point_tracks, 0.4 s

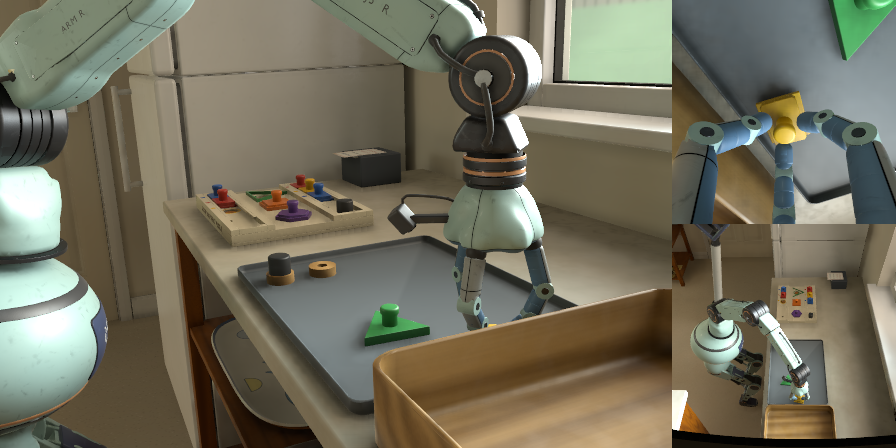R 160 104 667, 4 96 26, 60 -24 77, 27, tips 0 -21 146, 19 11 146, -18 11 146. Base. Camera 321, -5 -96 -26
0: (492.2, 211.3, 0.635)
1: (480.2, 332.6, 0.649)
2: (499.1, 316.3, 0.685)
3: (0.000, -0.021, 0.146)
4: (0.019, 0.011, 0.146)
5: (-0.018, 0.011, 0.146)
base: (0.000, 0.000, 0.000)

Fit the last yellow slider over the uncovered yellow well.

0: (492.7, 213.1, 0.636)
1: (483.8, 331.7, 0.654)
2: (497.1, 320.2, 0.680)
3: (0.000, -0.014, 0.146)
4: (0.012, 0.008, 0.146)
5: (-0.012, 0.007, 0.146)
